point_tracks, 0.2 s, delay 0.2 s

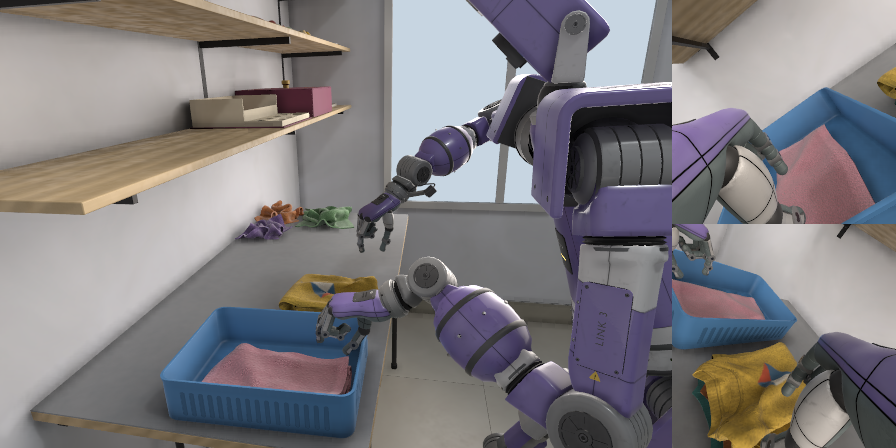R 93 58 1096, -9 96 26, -90 3 -43, 28, tips 15 17 124, 15 77 125, 6 44 74, -10 40 66. L -3 219 802, -35 87 35, 92 39 -3, 22, tips 15 -21 124, 15 -73 126, 6 -43 75, -10 -40 66. Base. Camera 569, -3 -95 -32
0: (377.2, 199.8, 1.065)
1: (379.7, 245.5, 1.107)
2: (363.4, 246.5, 1.086)
3: (0.015, 0.017, 0.124)
4: (0.015, 0.077, 0.125)
5: (0.006, 0.044, 0.074)
6: (-0.010, 0.040, 0.066)
10: (357.6, 288.4, 0.760)
11: (344.0, 345.5, 0.801)
12: (323.0, 336.5, 0.802)
13: (0.015, -0.021, 0.124)
14: (0.015, -0.073, 0.126)
15: (0.006, -0.043, 0.075)
16: (-0.010, -0.040, 0.066)
base: (0.000, 0.000, 0.000)

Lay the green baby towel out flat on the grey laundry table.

0: (377.2, 199.8, 1.065)
1: (379.7, 245.5, 1.106)
2: (363.4, 246.5, 1.086)
4: (0.014, 0.076, 0.125)
5: (0.006, 0.044, 0.075)
10: (358.2, 274.2, 0.750)
11: (342.8, 332.4, 0.792)
12: (320.8, 322.3, 0.793)
13: (0.015, -0.020, 0.125)
14: (0.014, -0.074, 0.126)
16: (-0.010, -0.041, 0.065)
